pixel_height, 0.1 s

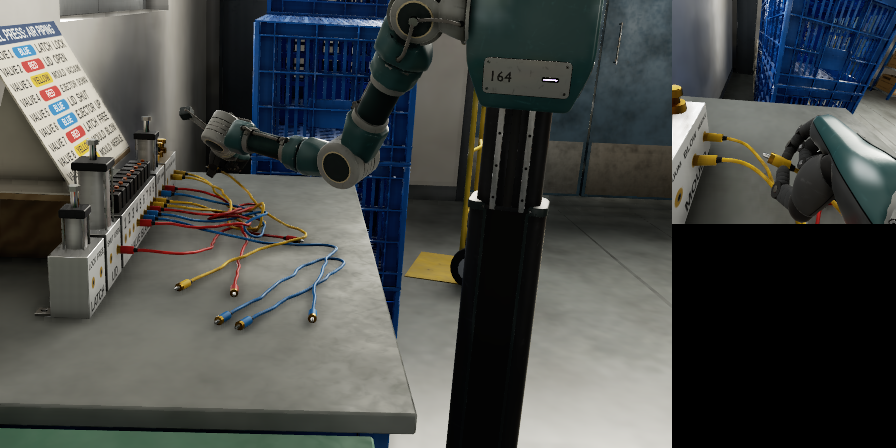R -268 422 1824, -34 85 40, 40 -25 88, 1, tips 18 35 105, 19 57 107, 7 45 63, -10 43 56, -21 41 51. Base. Camera 492, 1 28 96, 100 -5 0

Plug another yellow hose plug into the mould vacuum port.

R201176061510466490499t504524484i506476481m500500501r500500500l500500500
